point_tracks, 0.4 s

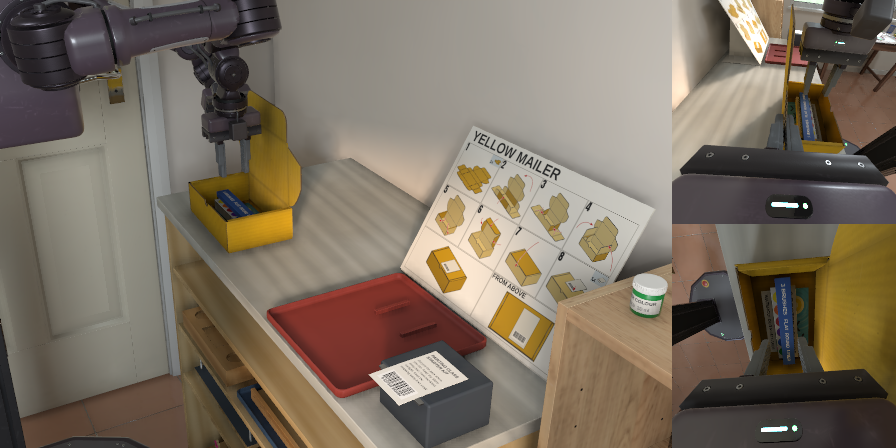R -211 -115 1654, -1 89 45, 88 -21 43, 39. L -206 -212 1776, 42 73 -54, -88 20 -43, 2. Base. Camera 748, 0 -90 -44
0: (229.8, 111.9, 1.600)
1: (219.5, 170.0, 1.642)
2: (246.2, 164.8, 1.667)
10: (223.1, 92.4, 1.841)
11: (237.3, 128.0, 1.772)
12: (246.7, 126.5, 1.781)
base: (0.000, 0.000, 0.000)

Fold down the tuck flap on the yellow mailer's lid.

0: (230.5, 54.8, 1.549)
1: (224.9, 110.9, 1.615)
2: (234.1, 109.4, 1.623)
10: (223.1, 92.5, 1.840)
11: (236.8, 128.1, 1.771)
12: (247.1, 126.5, 1.782)
